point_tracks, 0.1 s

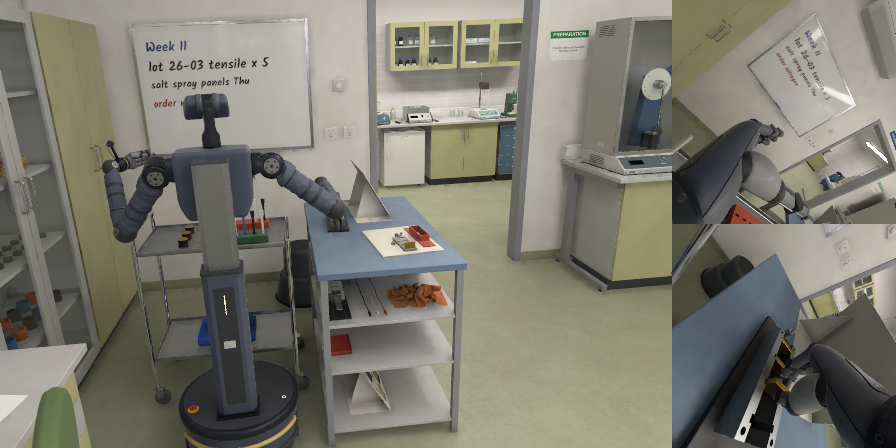R 3 -59 2590, 45 84 30, 0 -34 94, 4, tips 16 36 125, 25 53 126, 6 55 125, -10 43 56, -22 42 51. L -879 -335 2386, 86 -27 44, 50 21 -84, 96, tips 15 12 123, 21 -106 124, 4 -106 125, -13 -107 122, -28 -104 102. Base. Camera 1661, -4 -95 -31
0: (325.0, 191.6, 2.554)
1: (335.7, 212.3, 2.579)
2: (335.7, 210.9, 2.601)
3: (0.016, 0.036, 0.125)
4: (0.025, 0.053, 0.126)
5: (0.006, 0.055, 0.125)
6: (-0.010, 0.043, 0.056)
7: (-0.022, 0.042, 0.051)
10: (123.2, 157.7, 2.334)
11: (151.9, 153.5, 2.337)
12: (147.4, 151.3, 2.435)
13: (0.015, 0.012, 0.123)
14: (0.021, -0.106, 0.124)
15: (0.004, -0.106, 0.125)
16: (-0.013, -0.107, 0.122)
17: (-0.028, -0.104, 0.102)
base: (0.000, 0.000, 0.000)

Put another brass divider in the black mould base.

0: (325.1, 192.5, 2.556)
1: (335.7, 213.2, 2.582)
2: (335.7, 211.9, 2.601)
3: (0.019, 0.049, 0.121)
4: (0.022, 0.045, 0.123)
5: (0.006, 0.051, 0.122)
6: (-0.010, 0.042, 0.057)
10: (123.1, 157.7, 2.333)
11: (151.8, 153.5, 2.337)
12: (147.3, 151.4, 2.435)
